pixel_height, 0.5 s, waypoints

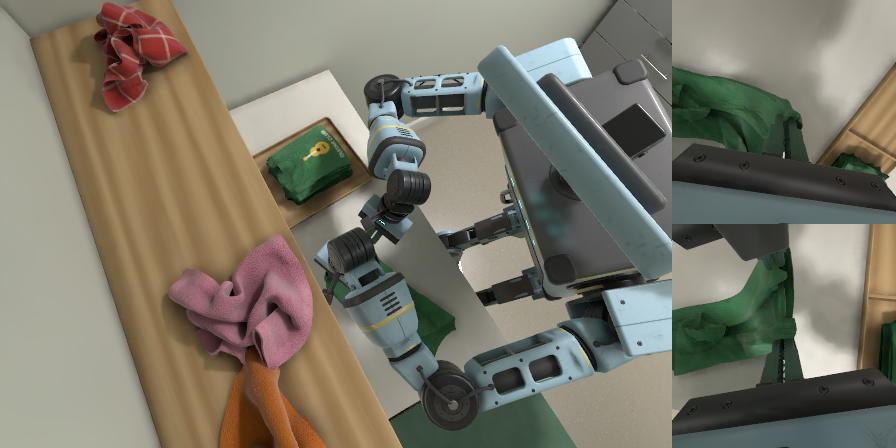R 84 890 280, -33 90 -29, -77 -8 63, 4. L -1 891 192, -15 99 -3, -78 -10 62, 5. Base. Camera 1044, 0 94 35, 100 0 0

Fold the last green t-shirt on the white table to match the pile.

R369242159500500500498 L335277159500500500498 B500500500
